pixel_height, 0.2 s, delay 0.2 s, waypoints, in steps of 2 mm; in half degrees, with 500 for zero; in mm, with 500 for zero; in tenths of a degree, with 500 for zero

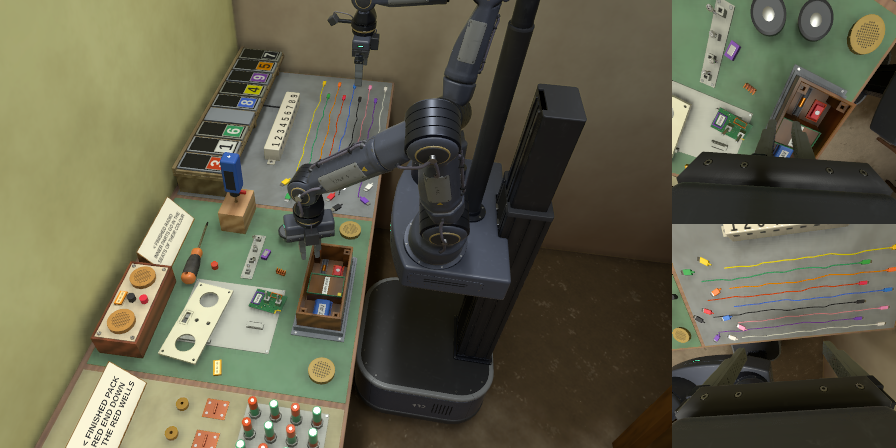R 87 798 1381, 0 100 0, 17 0 99, 110. L -46 960 820, 0 100 1, 98 -1 19, 22. Base. Camera 1890, 1 72 69, 100 -2 0

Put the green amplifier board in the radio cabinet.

R360070546 L297259464499466501500 B500500500
